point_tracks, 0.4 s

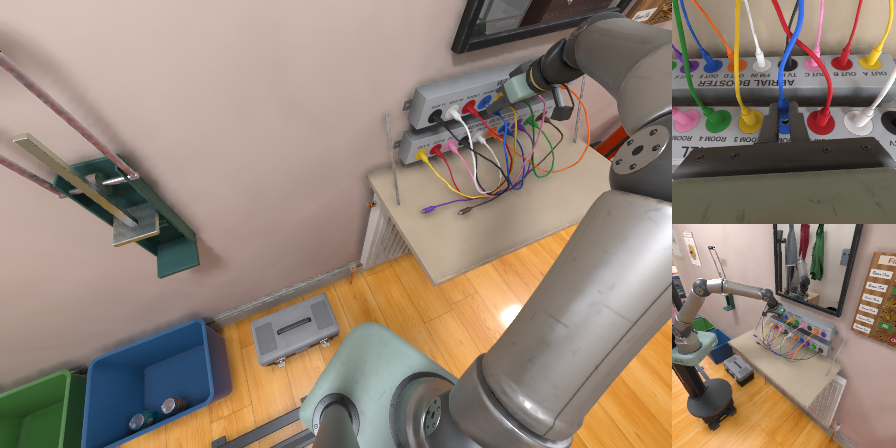R 406 -296 644, -12 4 99, -92 38 -13, 11. Camera 1475, 0 -52 -85
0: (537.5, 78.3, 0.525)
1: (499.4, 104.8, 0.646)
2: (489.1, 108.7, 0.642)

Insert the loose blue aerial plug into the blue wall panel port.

0: (533.4, 75.2, 0.529)
1: (494.5, 102.7, 0.650)
2: (487.8, 105.2, 0.647)
